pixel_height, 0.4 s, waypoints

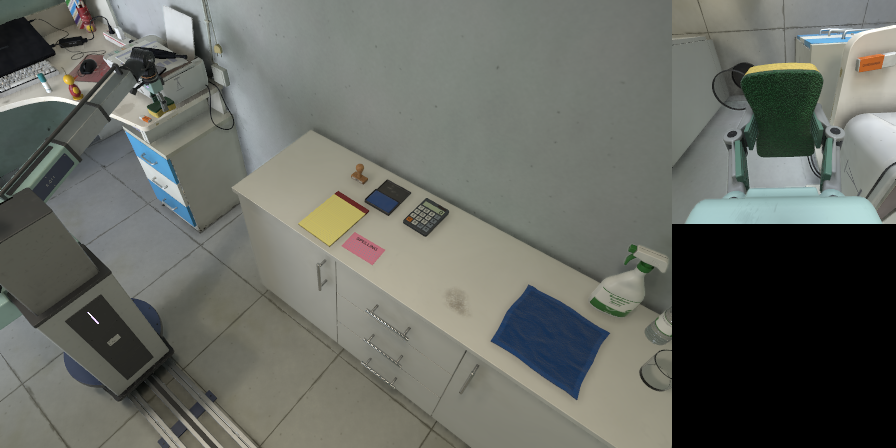R -806 1137 1653, 0 100 0, -76 0 64, 55. Base. Camera 1648, -1 77 64, 100 1 0

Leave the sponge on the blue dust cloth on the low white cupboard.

R180112516500500500497 B500500500
